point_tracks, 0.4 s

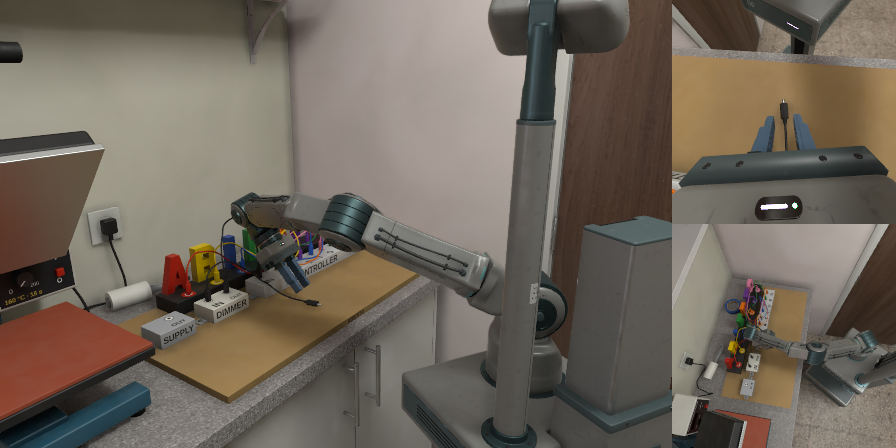R -86 148 1267, 58 82 -4, -44 27 -86, 26. Base. Camera 568, -2 -96 -29
0: (271.7, 243.4, 1.272)
1: (304.4, 280.2, 1.287)
2: (295.0, 287.2, 1.247)
base: (0.000, 0.000, 0.000)

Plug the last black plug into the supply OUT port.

0: (279.5, 251.8, 1.268)
1: (311.6, 289.1, 1.280)
2: (303.8, 295.3, 1.246)
